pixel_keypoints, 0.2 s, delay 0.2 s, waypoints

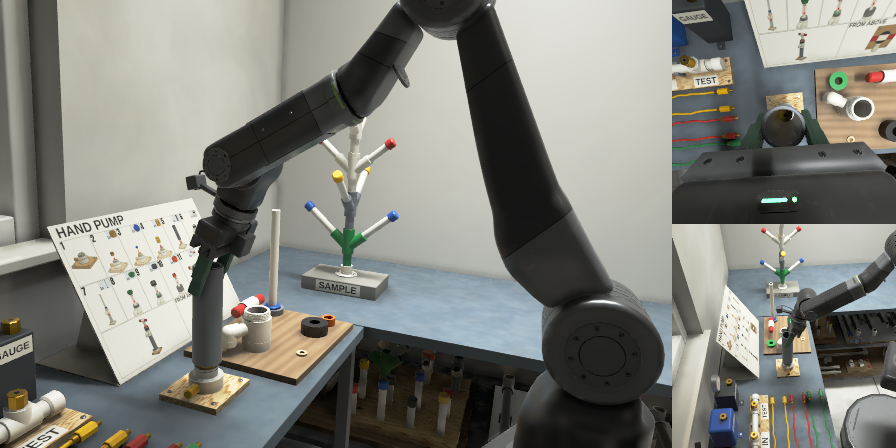R -215 98 870, -39 87 31, 36 -16 92, 49. Base. Camera 476, 6 -98 -20

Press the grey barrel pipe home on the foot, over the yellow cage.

R395502501360602507381587496 B500500500
